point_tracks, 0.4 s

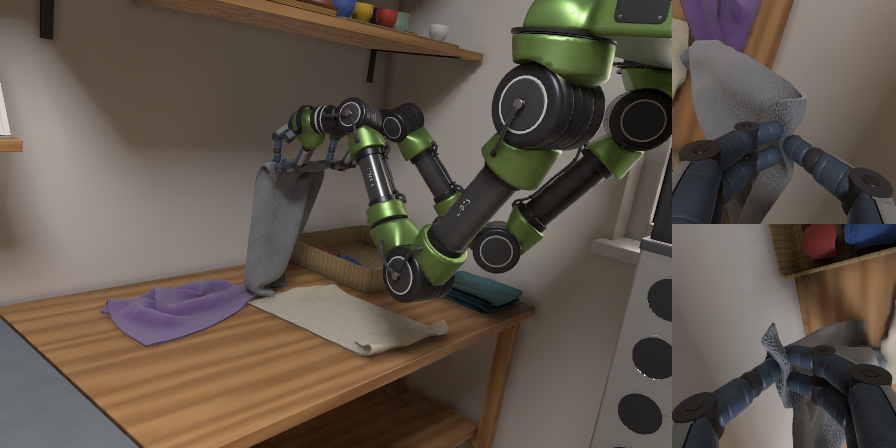R -9 -157 1501, -58 57 59, 38 82 -42, 2, tips 0 -10 144, 12 10 145, -12 8 144. L -127 -142 1370, -58 56 59, -62 -77 13, 0, tips 0 8 143, 12 -9 145, -12 -9 145. Base. Camera 533, 13 -96 -23
0: (360.6, 127.8, 1.430)
1: (329.6, 156.1, 1.505)
2: (333.1, 163.2, 1.496)
3: (0.000, -0.010, 0.144)
4: (0.012, 0.010, 0.145)
5: (-0.012, 0.008, 0.144)
10: (308.4, 125.4, 1.299)
11: (276.4, 156.9, 1.371)
12: (281.8, 163.6, 1.368)
13: (0.000, 0.008, 0.143)
14: (0.012, -0.009, 0.145)
15: (-0.012, -0.009, 0.145)
base: (0.000, 0.000, 0.000)

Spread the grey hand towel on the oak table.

0: (369.4, 141.9, 1.415)
1: (338.8, 171.9, 1.488)
2: (342.3, 178.2, 1.480)
3: (0.000, 0.006, 0.136)
4: (0.012, -0.003, 0.140)
5: (-0.012, -0.002, 0.139)
10: (317.3, 141.1, 1.284)
11: (285.5, 174.2, 1.355)
12: (291.1, 180.8, 1.351)
13: (0.000, -0.007, 0.135)
14: (0.012, 0.003, 0.140)
15: (-0.012, 0.003, 0.140)
